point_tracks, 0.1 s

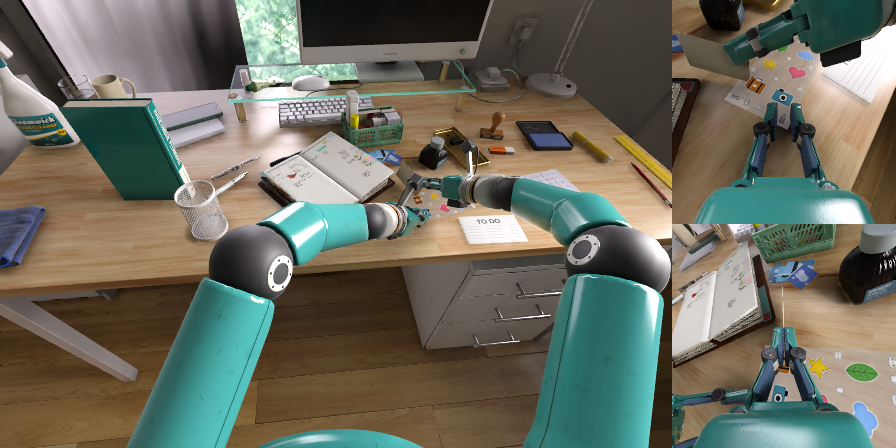R 224 -109 826, -57 -21 79, 82 -13 56, 0. L 204 -20 784, 63 -7 77, 66 57 -49, 16. Camera 602, 0 -65 -76
0: (462.5, 186.5, 0.731)
1: (418.8, 181.4, 0.820)
2: (424.0, 180.9, 0.831)
10: (394.1, 217.9, 0.691)
11: (423.6, 219.2, 0.775)
12: (412.0, 211.0, 0.793)

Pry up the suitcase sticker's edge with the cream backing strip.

0: (462.8, 186.3, 0.731)
1: (419.1, 181.2, 0.821)
2: (424.2, 180.8, 0.832)
10: (392.3, 211.6, 0.691)
11: (422.6, 214.2, 0.774)
12: (411.1, 205.9, 0.792)
